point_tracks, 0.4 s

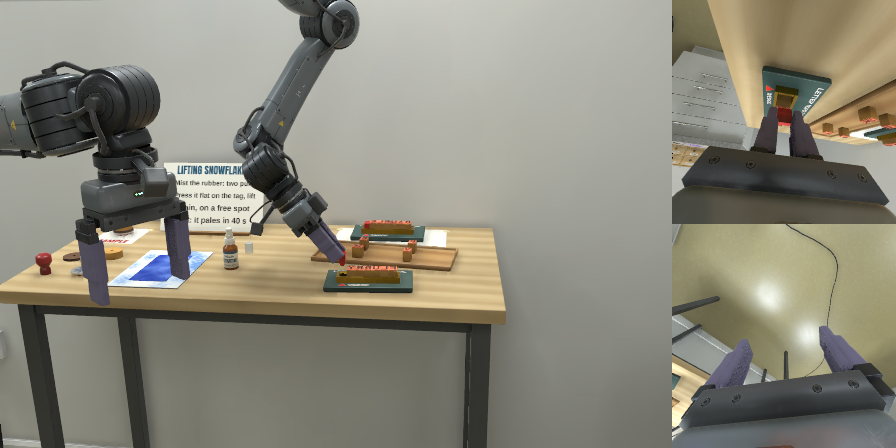R -227 65 824, 4 96 28, -71 23 -67, 94. L -1 54 1362, 63 76 16, 10 -28 95, 21. Base. Camera 507, -3 -96 -28
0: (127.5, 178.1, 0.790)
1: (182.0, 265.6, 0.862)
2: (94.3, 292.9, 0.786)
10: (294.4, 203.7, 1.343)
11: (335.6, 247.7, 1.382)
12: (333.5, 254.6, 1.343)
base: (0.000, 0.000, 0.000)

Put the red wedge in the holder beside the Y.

0: (127.6, 178.0, 0.790)
1: (182.1, 265.5, 0.862)
2: (94.4, 292.8, 0.786)
10: (295.4, 214.1, 1.348)
11: (335.9, 259.5, 1.377)
12: (334.9, 263.0, 1.358)
